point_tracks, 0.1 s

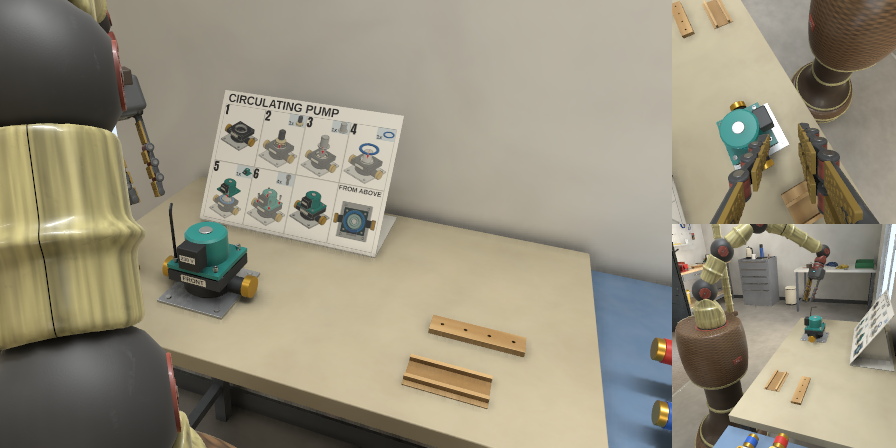R -318 -59 894, 29 95 14, -72 31 -62, 36. Base. Camera 618, 4 -87 -49
0: (116.2, 116.2, 0.877)
1: (157.3, 182.6, 0.911)
2: (125.3, 191.9, 0.876)
base: (0.000, 0.000, 0.000)

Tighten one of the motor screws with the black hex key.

0: (137.9, 109.6, 0.871)
1: (170.1, 179.8, 0.913)
2: (135.9, 186.3, 0.886)
